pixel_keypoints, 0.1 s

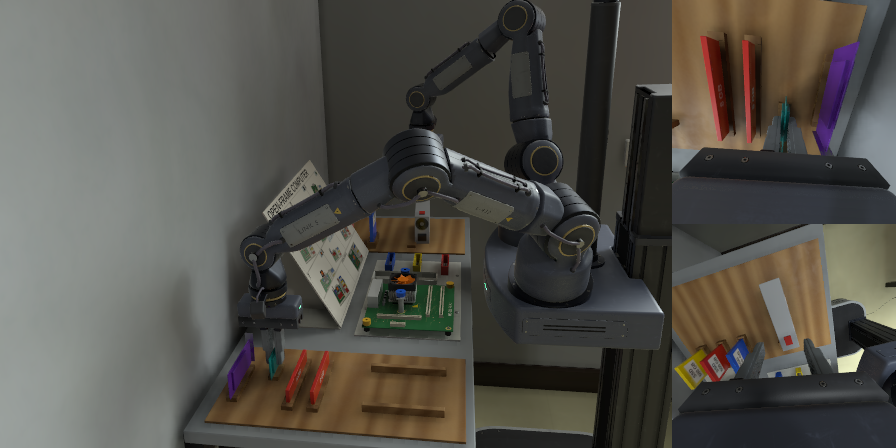R 240 -129 1754, 5 94 35, 93 8 -36, 56. L -115 249 1186, 5 94 35, -98 -2 19, 9. Base. Camera 679, -5 -94 -35

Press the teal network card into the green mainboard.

R585372515572434512599435518 L433611500433695499444696501
